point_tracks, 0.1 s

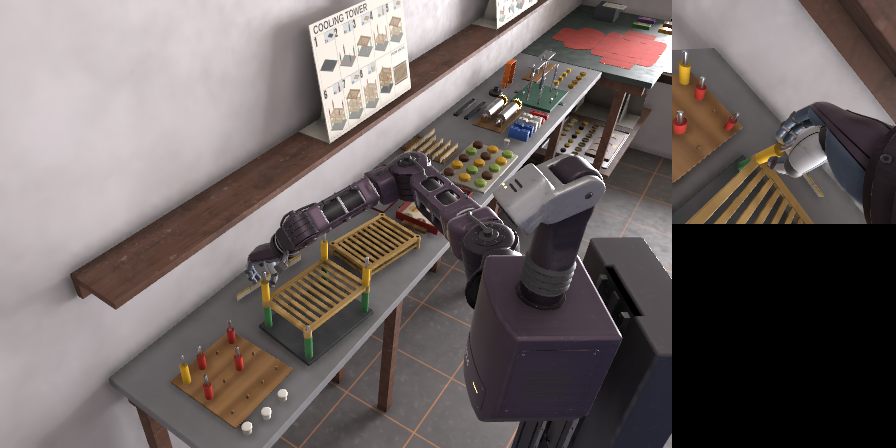R -166 131 1344, -1 79 61, -90 -27 34, 27, tips 12 20 105, 20 60 105, 5 59 105, -8 34 52, -18 33 47. Base. Camera 1090, 1 -79 -61
0: (259.3, 239.6, 1.271)
1: (271.7, 283.1, 1.336)
2: (254.1, 276.8, 1.352)
3: (0.012, 0.020, 0.105)
4: (0.020, 0.060, 0.105)
5: (0.005, 0.059, 0.105)
6: (-0.008, 0.034, 0.052)
7: (-0.018, 0.033, 0.047)
base: (0.000, 0.000, 0.000)

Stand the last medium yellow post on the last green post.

0: (244.2, 242.7, 1.239)
1: (257.9, 287.3, 1.304)
2: (239.8, 280.7, 1.321)
3: (0.013, 0.019, 0.105)
5: (0.005, 0.060, 0.105)
6: (-0.008, 0.034, 0.054)
7: (-0.019, 0.034, 0.047)
